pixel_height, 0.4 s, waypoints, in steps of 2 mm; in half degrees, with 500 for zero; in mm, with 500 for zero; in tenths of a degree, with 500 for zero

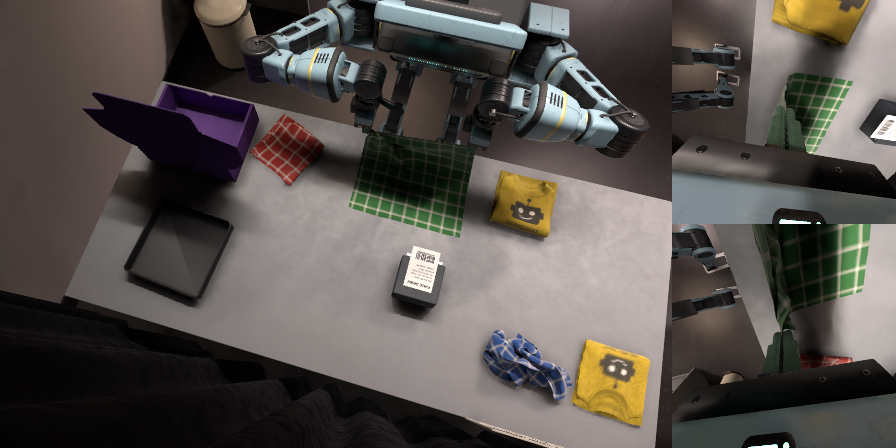R 37 1205 665, -3 100 -9, -27 -9 -96, 2. L 321 1165 581, -2 100 -8, -28 -8 -96, 2. Base. Camera 2142, -4 95 30, 100 4 0

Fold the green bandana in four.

R366135466510500497498 L471156484510500497501 B501500500
